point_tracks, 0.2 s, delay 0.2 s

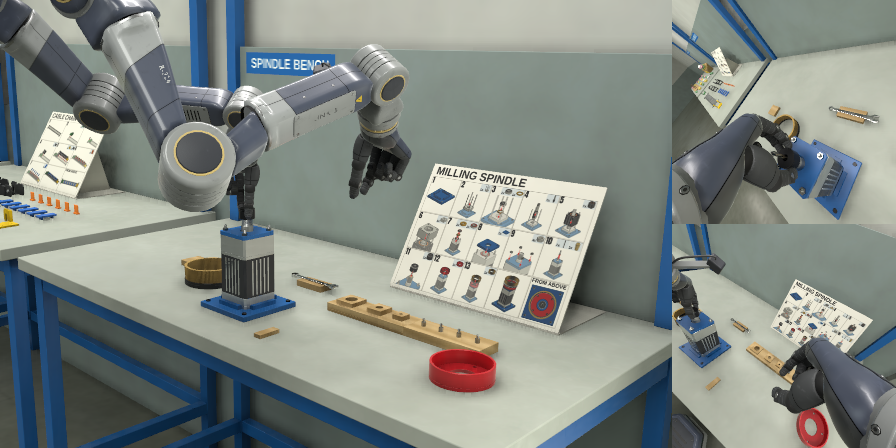R 40 -59 1304, -31 87 38, 49 -19 85, 9, tips 15 30 124, 15 65 126, 6 43 74, -10 40 66, -21 39 60. L -179 -30 1597, 0 98 22, 25 22 -94, 28, tips 14 -23 125, 24 -65 126, 7 -66 126, -10 -40 66, -21 -39 60. Base. Camera 1382, 1 -98 -22
0: (383.6, 119.9, 1.258)
1: (355.1, 188.7, 1.291)
2: (363.5, 186.0, 1.316)
3: (0.015, 0.030, 0.124)
4: (0.015, 0.065, 0.126)
5: (0.006, 0.043, 0.074)
6: (-0.010, 0.040, 0.066)
7: (-0.021, 0.039, 0.060)
10: (244.9, 148.4, 1.570)
11: (247.7, 210.3, 1.574)
12: (244.4, 205.6, 1.619)
13: (0.014, -0.023, 0.125)
14: (0.024, -0.065, 0.126)
15: (0.007, -0.066, 0.126)
16: (-0.010, -0.040, 0.066)
17: (-0.021, -0.039, 0.060)
base: (0.000, 0.000, 0.000)

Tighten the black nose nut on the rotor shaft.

0: (383.3, 119.7, 1.259)
1: (354.8, 188.6, 1.291)
2: (363.2, 185.8, 1.316)
3: (0.016, 0.030, 0.124)
5: (0.006, 0.044, 0.073)
7: (-0.021, 0.039, 0.059)
10: (244.8, 148.7, 1.570)
11: (247.1, 209.7, 1.582)
12: (244.1, 206.7, 1.611)
13: (0.016, -0.037, 0.122)
14: (0.023, -0.062, 0.125)
15: (0.006, -0.062, 0.124)
16: (-0.010, -0.040, 0.063)
17: (-0.021, -0.039, 0.058)
